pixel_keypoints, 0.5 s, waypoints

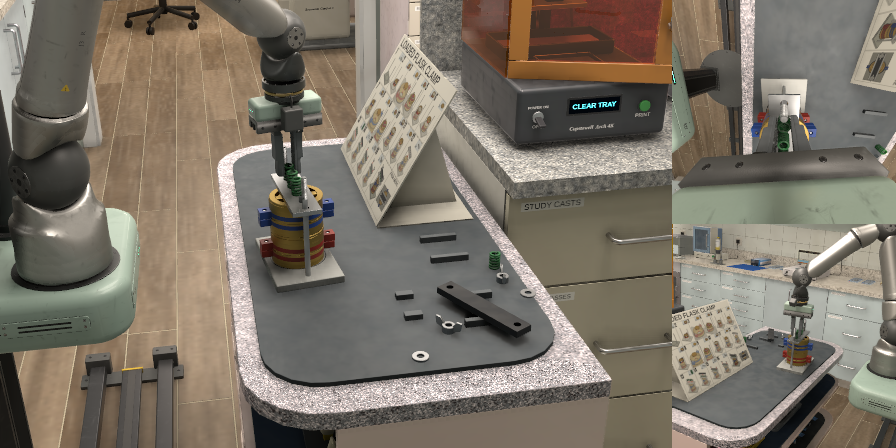R -80 -95 1510, 3 90 44, 93 -18 32, 18. Base. Camera 741, -3 -90 -44

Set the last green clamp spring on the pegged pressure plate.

R448311500437418499466411502 B500500500
